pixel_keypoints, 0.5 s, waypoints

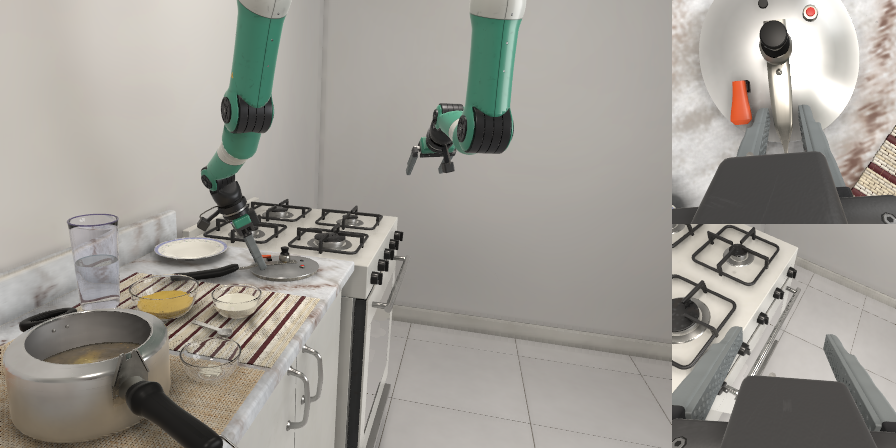R 245 -149 1376, -7 40 92, 99 -6 10, 80. L -190 95 1250, 34 86 39, 39 25 -88, 28. Base. Camera 1353, 4 -97 -26

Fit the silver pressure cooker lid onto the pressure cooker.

R598383500 L404484496424548506422544487 B500500500
